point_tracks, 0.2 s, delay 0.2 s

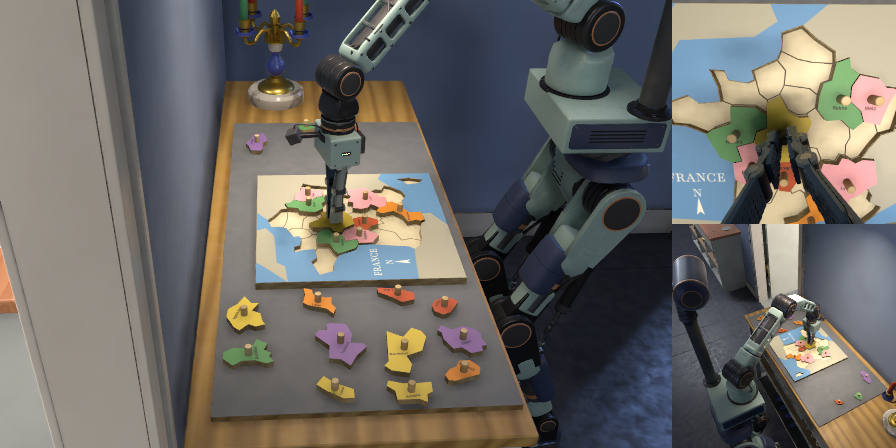R -3 -26 1469, -3 83 56, -34 -53 77, 10. Base. Camera 1650, 3 -83 -55
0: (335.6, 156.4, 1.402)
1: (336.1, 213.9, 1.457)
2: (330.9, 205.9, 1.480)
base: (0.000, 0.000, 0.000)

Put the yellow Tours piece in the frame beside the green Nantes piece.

0: (335.6, 158.7, 1.404)
1: (335.1, 214.7, 1.464)
2: (331.7, 209.4, 1.479)
